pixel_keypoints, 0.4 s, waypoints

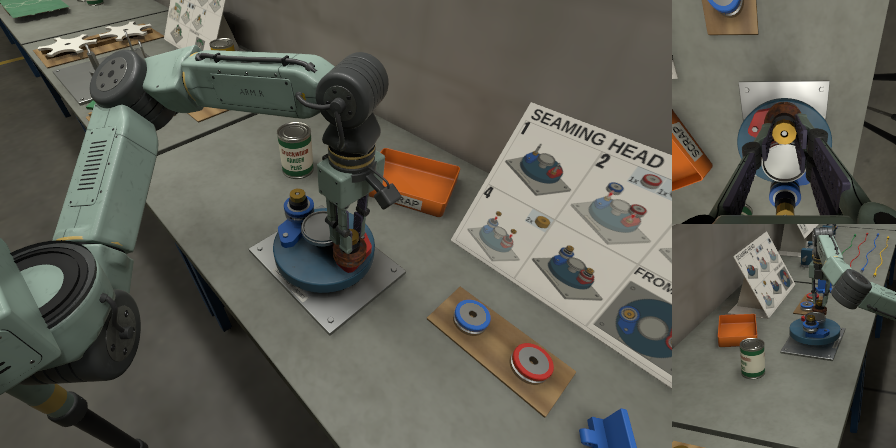R 23 14 614, 2 69 72, -76 48 -45, 28. Base. Camera 596, -2 -70 -72

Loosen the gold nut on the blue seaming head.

R514425500526497505499524494
